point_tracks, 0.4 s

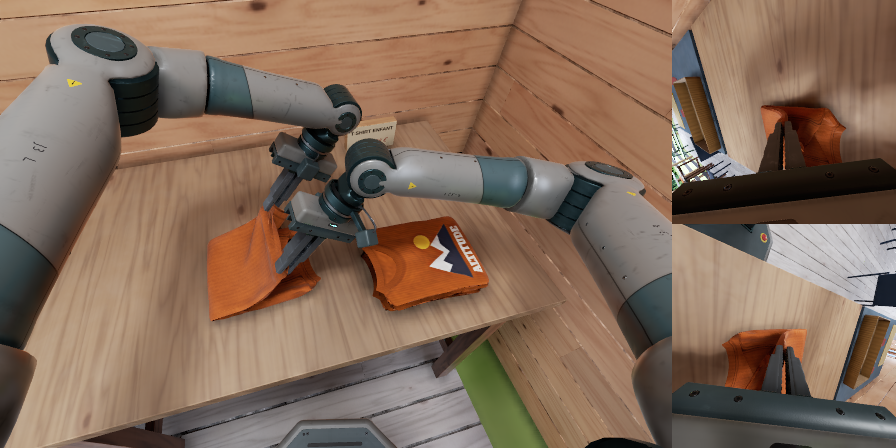R -99 80 600, -58 63 52, -77 -20 -61, 6. L -145 -43 700, -58 63 51, 77 20 61, 4. Base. Camera 1440, 0 -63 -78
0: (317.9, 225.5, 0.538)
1: (289.6, 265.5, 0.608)
2: (277.8, 263.9, 0.592)
10: (297.9, 165.0, 0.638)
11: (275.0, 205.3, 0.707)
12: (265.3, 202.7, 0.692)
base: (0.000, 0.000, 0.000)

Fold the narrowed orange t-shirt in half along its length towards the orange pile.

0: (335.6, 237.7, 0.581)
1: (301.6, 273.3, 0.643)
2: (291.6, 271.2, 0.626)
10: (313.9, 178.8, 0.680)
11: (285.4, 214.2, 0.740)
12: (278.5, 211.7, 0.727)
